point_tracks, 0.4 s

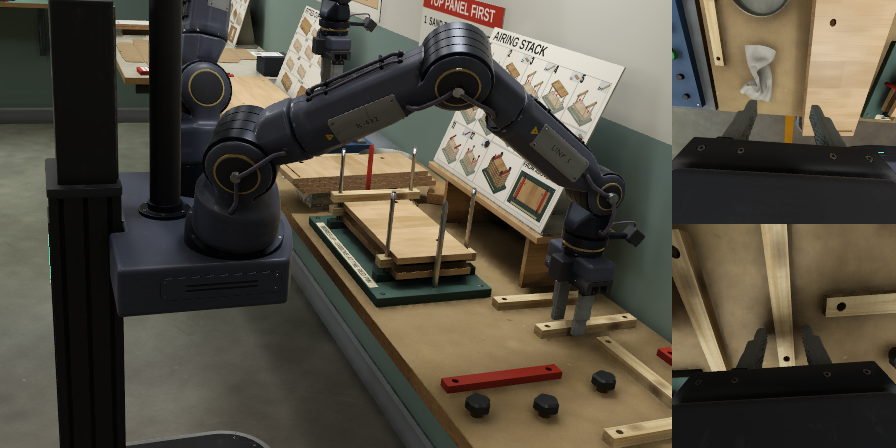R 372 154 1302, -8 93 36, 34 37 -87, 44. L -13 -310 1851, -7 93 36, 32 36 -88, 66. Base. Camera 606, 8 -93 -36
0: (581.1, 250.2, 1.259)
1: (555.7, 309.7, 1.330)
2: (579.2, 328.4, 1.275)
10: (332.9, 33.7, 1.809)
11: (335.4, 91.2, 1.814)
12: (323.4, 83.1, 1.889)
base: (0.000, 0.000, 0.000)

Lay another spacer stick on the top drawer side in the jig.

0: (580.2, 254.3, 1.261)
1: (562.5, 319.6, 1.313)
2: (570.1, 325.7, 1.295)
10: (332.9, 33.7, 1.809)
11: (335.4, 91.2, 1.814)
12: (323.5, 83.2, 1.889)
